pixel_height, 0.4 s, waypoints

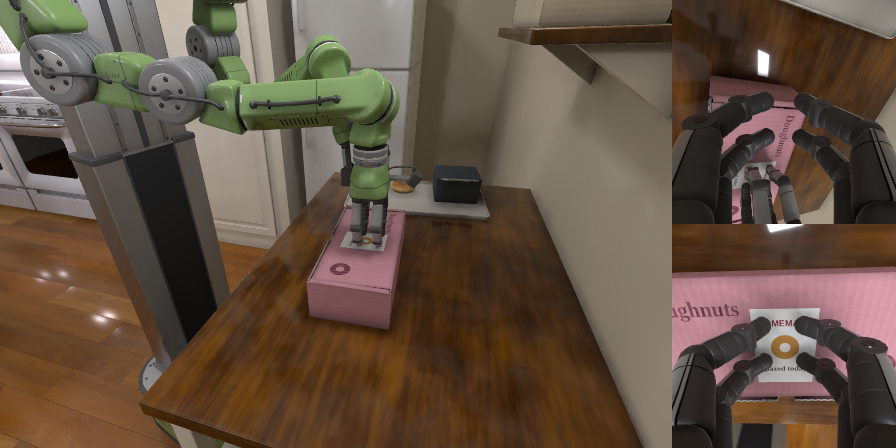R 58 350 573, 2 100 0, -25 1 -97, 19, tips 18 -18 146, 18 17 146, -18 19 146, -18 -19 146. L 75 286 732, 37 93 -6, 93 -37 0, 16, tips 19 16 147, 18 -17 146, -18 -16 146, -18 16 146. Base. Camera 444, -1 49 87, 100 3 0

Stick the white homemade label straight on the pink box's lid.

R363224115500500501501t500499500i500500500m500500500r500501500 L384164170503487520500t500500500i500501500m500501499r500500500 B500500500
